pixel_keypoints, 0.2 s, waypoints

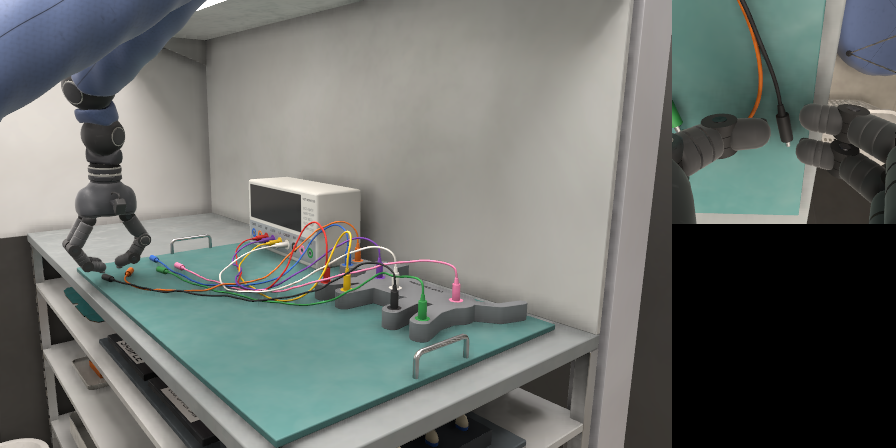R -452 87 1093, -6 97 25, -80 11 -59, 20, tips 0 -22 158, 15 21 159, -15 21 160. Base. Camera 1230, 0 -98 -19

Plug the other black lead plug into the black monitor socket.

R272490505285574504264580505t500500500i500500500m500500500 B500500500
